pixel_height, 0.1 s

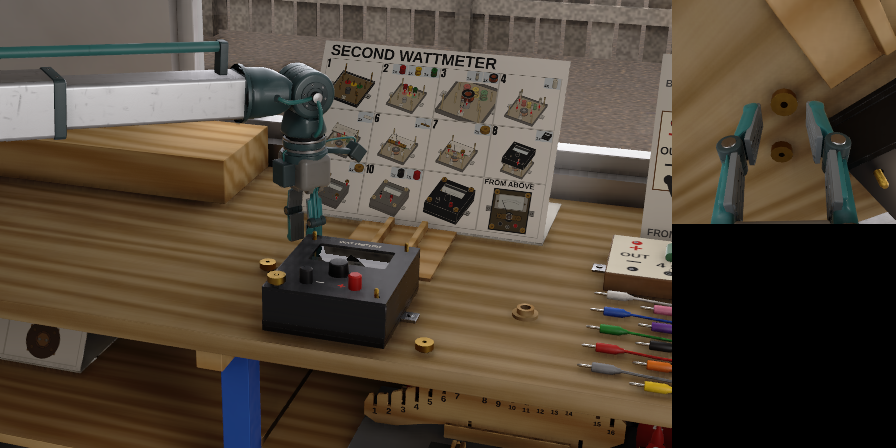R -44 662 1575, 0 100 0, 58 0 -81, 37. Base. Camera 702, 0 38 93, 100 -1 0

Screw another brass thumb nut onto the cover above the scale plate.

R304238036
